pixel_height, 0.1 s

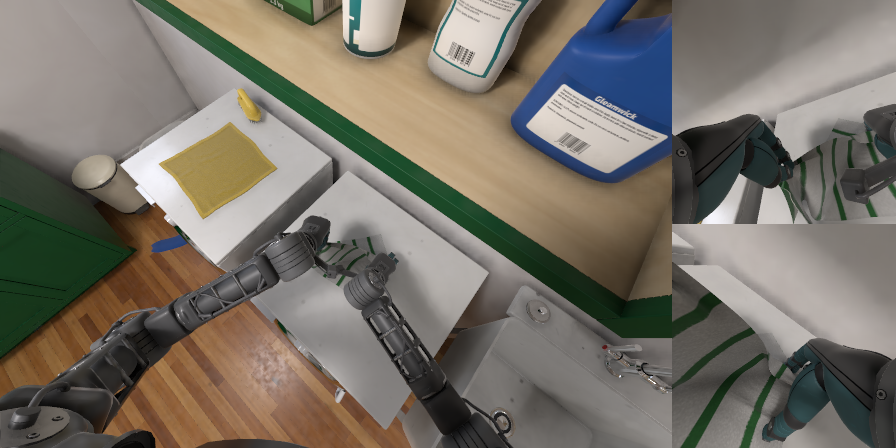R 124 804 194, 0 100 1, 66 -1 75, 87, tips 15 -1 125, 21 100 126, 4 102 125, -13 96 122. L -39 660 236, 1 100 0, -29 0 -96, 0, tips 15 -41 124, 22 -49 125, 3 -50 125, -12 -47 122. Base. Head 14 66. Camera 818, 0 91 41, 100 0 0

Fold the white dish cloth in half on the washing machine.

R374271012499500500501t500499499i500501500m499500500r500501500 L320242159500500500501t502484493i499510496m501505498r500499500 B500500500
